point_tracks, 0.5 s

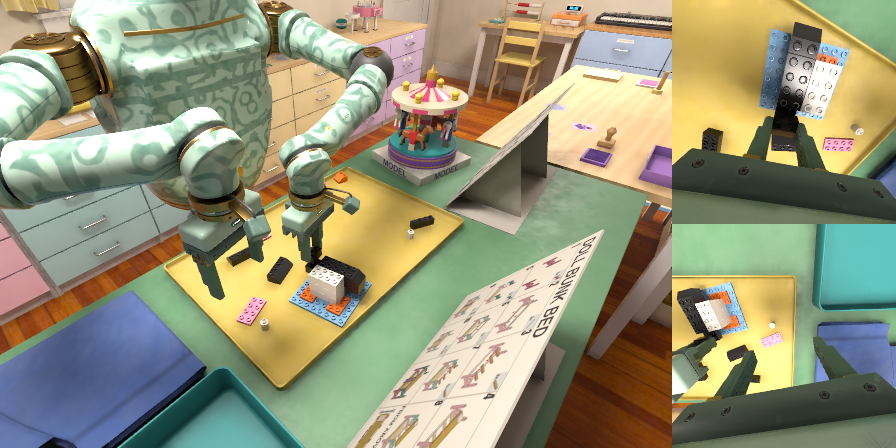R -151 73 558, 2 78 63, -51 54 -67, 79. L -50 54 750, 1 78 62, -51 54 -67, 31. Base. Camera 598, -1 -78 -62
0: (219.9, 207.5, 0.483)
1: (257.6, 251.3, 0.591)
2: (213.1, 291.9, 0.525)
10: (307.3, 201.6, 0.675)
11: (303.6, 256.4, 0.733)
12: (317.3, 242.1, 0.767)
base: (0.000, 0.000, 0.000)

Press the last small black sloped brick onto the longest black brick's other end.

0: (220.0, 207.3, 0.483)
1: (257.6, 251.1, 0.591)
2: (213.1, 291.7, 0.525)
10: (307.8, 202.8, 0.679)
11: (308.2, 253.1, 0.746)
12: (313.6, 247.5, 0.760)
